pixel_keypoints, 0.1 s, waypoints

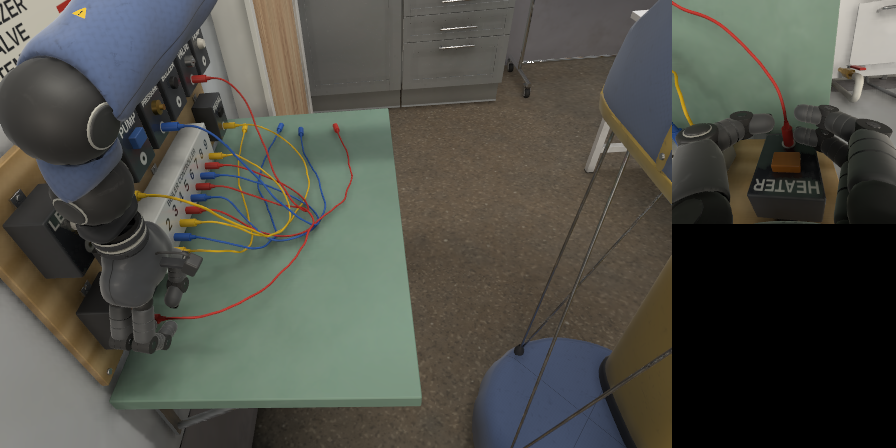R -248 136 646, 0 66 75, -18 74 -65, 22, tips 0 -23 158, 15 21 160, -15 23 160. Base. Camera 1410, -9 -73 -67

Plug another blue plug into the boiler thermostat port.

R361526468385589470376621473t500500500i500500500m500499500 B500500500
